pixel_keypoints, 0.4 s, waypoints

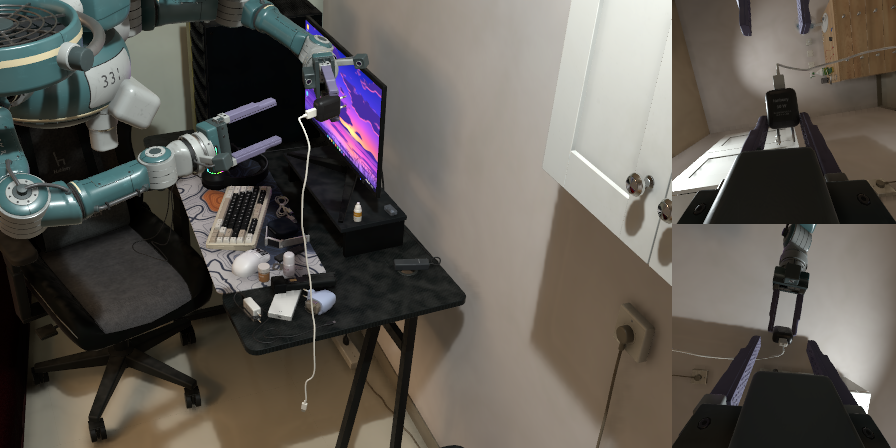R -115 -180 1571, 78 -38 50, -9 -85 -51, 62. L -4 -220 1622, 16 56 -81, 3 82 58, 41. Camera 2156, 3 -84 -54

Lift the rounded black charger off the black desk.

R378382500437378502433317498 L487277499497338497496301500
